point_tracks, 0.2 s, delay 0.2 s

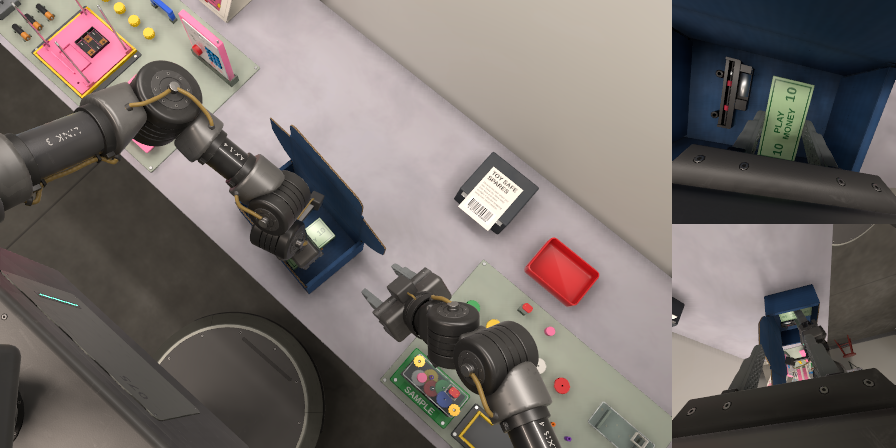R 81 101 1009, -39 -25 89, -77 62 -16, 56. L -62 39 1218, 18 11 98, 64 74 -20, 51. Base. Camera 1222, -1 -26 -97
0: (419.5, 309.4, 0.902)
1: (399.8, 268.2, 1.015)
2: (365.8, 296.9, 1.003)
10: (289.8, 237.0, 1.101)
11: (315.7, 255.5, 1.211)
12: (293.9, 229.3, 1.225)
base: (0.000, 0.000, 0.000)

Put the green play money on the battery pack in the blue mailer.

0: (419.7, 309.7, 0.902)
1: (400.0, 268.4, 1.015)
2: (366.0, 297.1, 1.003)
10: (290.1, 237.1, 1.101)
11: (318.2, 258.0, 1.209)
12: (291.7, 226.9, 1.227)
